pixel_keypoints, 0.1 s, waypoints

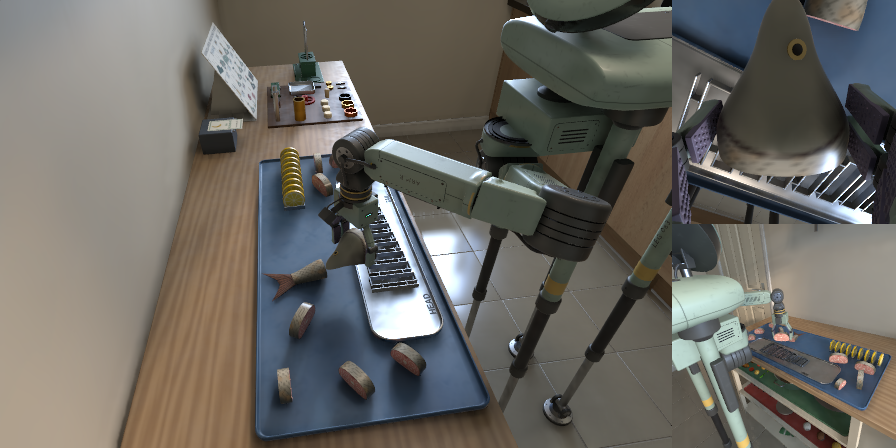R 42 54 927, 2 77 64, -59 -51 63, 91. Base. Camera 700, -2 -78 -63

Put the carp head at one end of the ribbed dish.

R534483473553562486511535462 B500500500
